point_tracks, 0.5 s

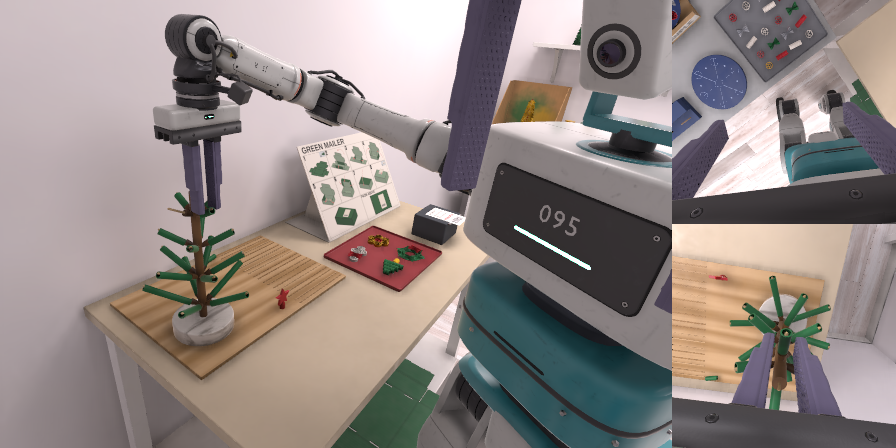R -224 -35 687, -7 90 43, -59 31 -74, 22. L 114 -6 215, -8 90 43, -42 -42 80, 128. Base. Camera 581, 8 -90 -43
0: (199.9, 133.2, 0.635)
1: (215.0, 199.3, 0.703)
2: (194.6, 206.0, 0.671)
10: (637.9, -57.2, 0.162)
11: (456.2, 168.0, 0.274)
12: (707.9, 287.5, 0.155)
base: (0.000, 0.000, 0.000)

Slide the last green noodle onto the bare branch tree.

0: (200.0, 106.9, 0.629)
1: (214.7, 176.1, 0.696)
2: (195.2, 181.0, 0.669)
